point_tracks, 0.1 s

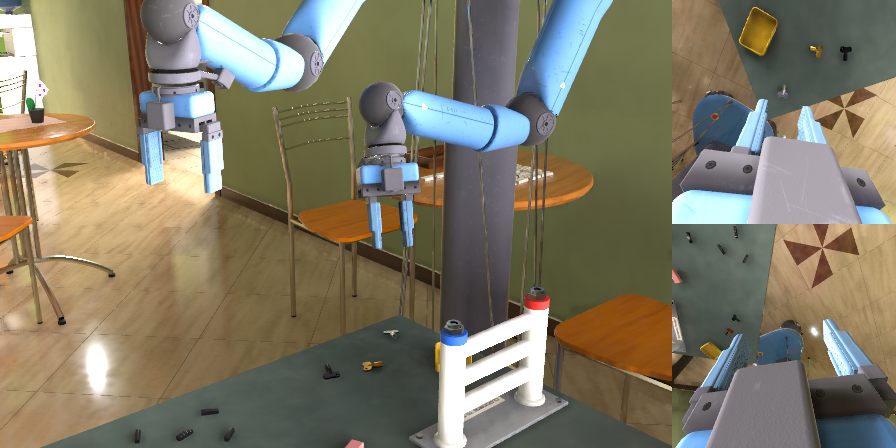R -216 -64 1080, 2 95 32, -88 -14 46, 94. L 92 27 1245, 7 100 -3, -99 7 -15, 40. Camera 580, -2 -95 -31
0: (175.3, 92.6, 1.043)
1: (214.6, 182.2, 1.054)
2: (151.2, 173.2, 1.107)
10: (385.5, 166.1, 1.249)
11: (373.0, 240.6, 1.241)
12: (409.0, 237.9, 1.250)

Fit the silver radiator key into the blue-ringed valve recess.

0: (176.4, 108.8, 1.049)
1: (215.5, 197.6, 1.061)
2: (152.4, 188.0, 1.113)
10: (385.4, 179.3, 1.257)
11: (373.0, 253.4, 1.249)
12: (408.8, 250.6, 1.258)
